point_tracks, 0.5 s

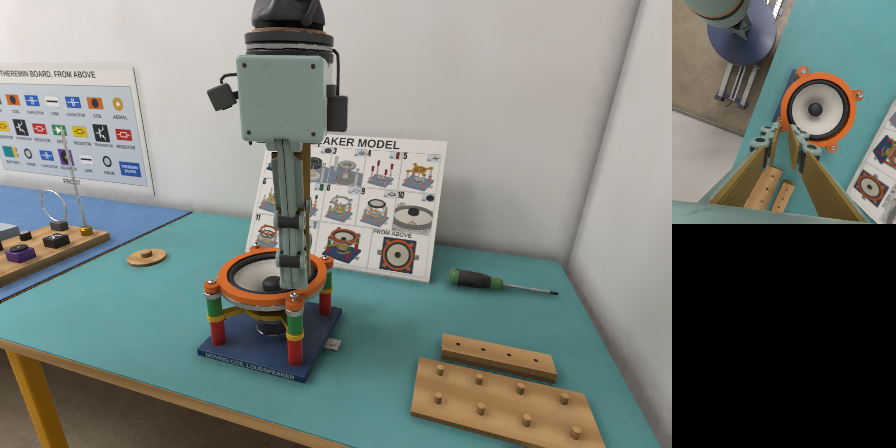R -52 53 465, -2 93 36, 6 -36 93, 18. Camera 375, 2 -93 -36
0: (292.1, 171.8, 0.421)
1: (291.9, 271.7, 0.447)
2: (296.9, 257.6, 0.482)

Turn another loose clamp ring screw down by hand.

0: (289.3, 189.5, 0.421)
1: (294.3, 288.3, 0.447)
2: (289.8, 273.4, 0.482)
